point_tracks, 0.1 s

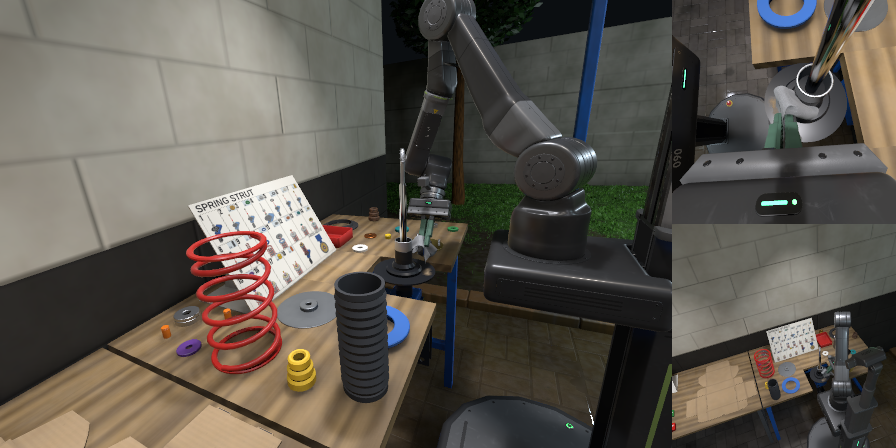R 246 50 879, -22 95 -22, -87 -9 49, 3. Base. Camera 418, -8 -95 -30
0: (430.1, 200.6, 0.906)
1: (427.6, 241.3, 0.874)
2: (419.2, 240.3, 0.885)
base: (0.000, 0.000, 0.000)

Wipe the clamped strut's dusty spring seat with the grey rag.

0: (430.7, 208.3, 0.910)
1: (428.5, 249.2, 0.877)
2: (419.5, 248.0, 0.890)
